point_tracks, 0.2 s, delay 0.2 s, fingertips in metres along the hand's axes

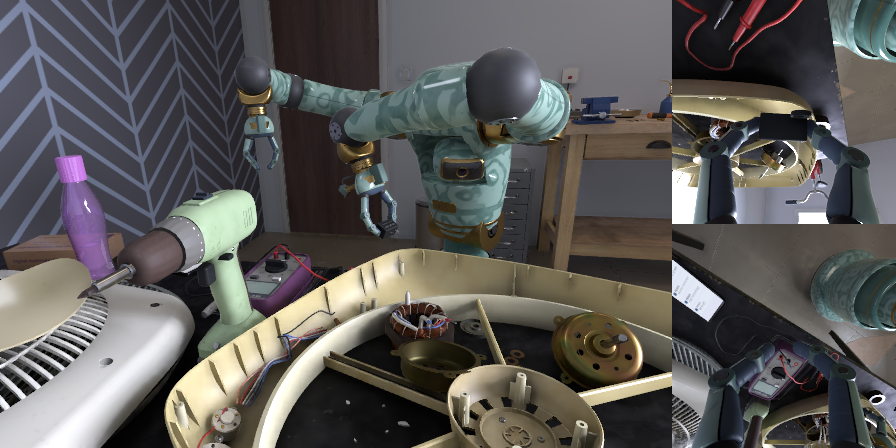R -148 -119 806, 6 95 31, 94 -15 30, 14, tips 0 -12 96, 0 12 97. L 81 4 661, 34 94 3, 72 -28 64, 29, tips 0 20 96, 0 -20 97. Camera 323, -5 -95 -31
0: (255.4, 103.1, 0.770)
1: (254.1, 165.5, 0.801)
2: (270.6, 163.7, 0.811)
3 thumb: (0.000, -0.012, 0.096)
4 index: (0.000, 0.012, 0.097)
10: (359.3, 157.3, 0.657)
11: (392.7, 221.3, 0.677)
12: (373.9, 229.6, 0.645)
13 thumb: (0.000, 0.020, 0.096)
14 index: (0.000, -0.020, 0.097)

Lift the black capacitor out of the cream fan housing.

0: (255.2, 103.1, 0.770)
1: (253.9, 165.6, 0.802)
2: (270.5, 163.7, 0.812)
10: (351.2, 184.0, 0.719)
11: (389.2, 239.3, 0.717)
12: (378.2, 245.0, 0.693)
13 thumb: (0.000, 0.008, 0.093)
14 index: (0.000, -0.002, 0.091)
